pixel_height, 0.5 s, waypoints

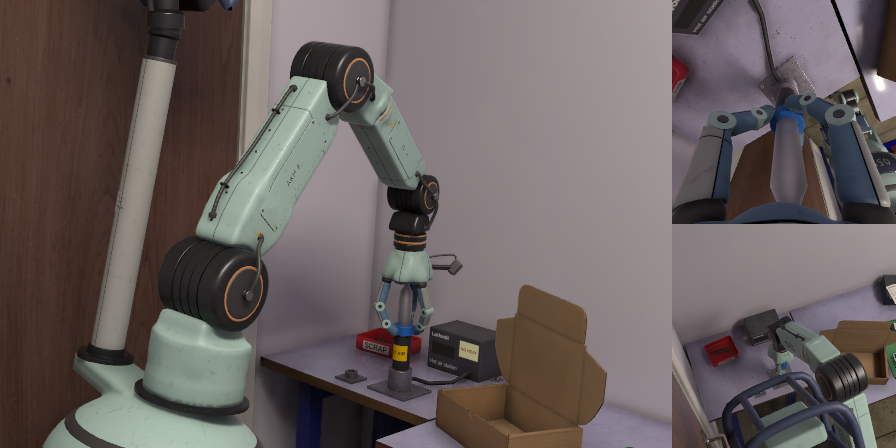R 156 510 1841, 0 100 1, -36 1 -93, 30, tips 0 -19 145, 23 -3 144, -10 24 144. Base. Camera 633, 1 17 98, 100 -6 0

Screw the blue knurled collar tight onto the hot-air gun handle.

R402326123499502500507t500496500i504503500m496503500 B500500500
